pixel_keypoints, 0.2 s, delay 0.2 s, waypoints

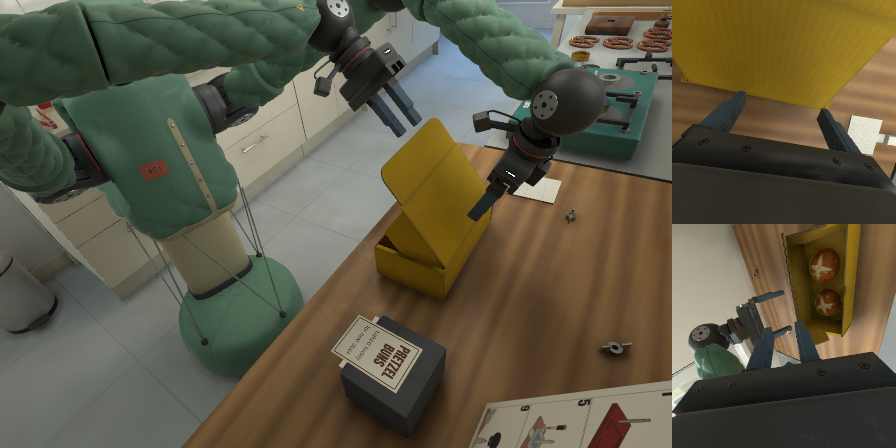R 121 -173 630, 64 75 14, -49 27 83, 30. L 278 -51 672, -19 55 81, 59 -60 54, 100. Base. Camera 1402, -15 -74 -66

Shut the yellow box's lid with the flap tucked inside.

R520287538574351524557375523 L684394507 B499500500
